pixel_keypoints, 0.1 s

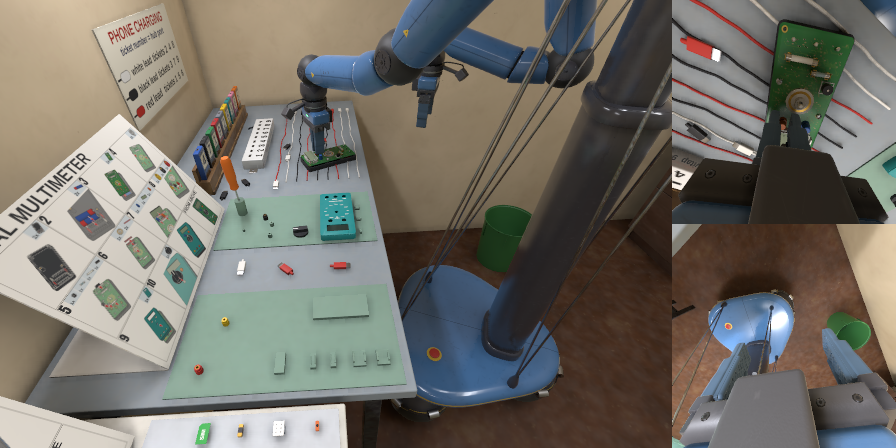R 271 -330 1000, 4 76 65, 36 -62 70, 94. L -54 -233 1000, 4 76 65, 42 58 -70, 13. Base. Camera 509, -4 -76 -65

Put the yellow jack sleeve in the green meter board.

R592277500 L477322485482384486478377486 B500500500
